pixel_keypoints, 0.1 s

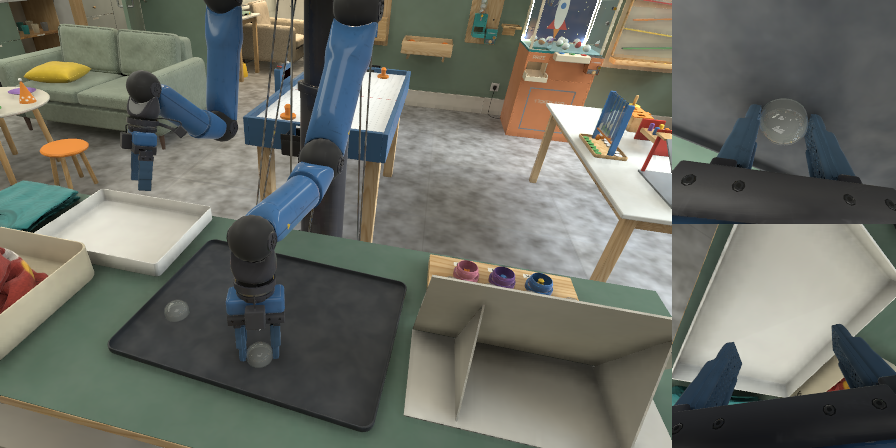R -486 -108 1026, -16 95 28, 55 32 -77, 94. L -139 228 746, -2 92 39, 99 -3 12, 47. Base. Camera 625, 4 -84 -55

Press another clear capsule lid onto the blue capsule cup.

R307361500 L419602500439684499407688501 B500500500
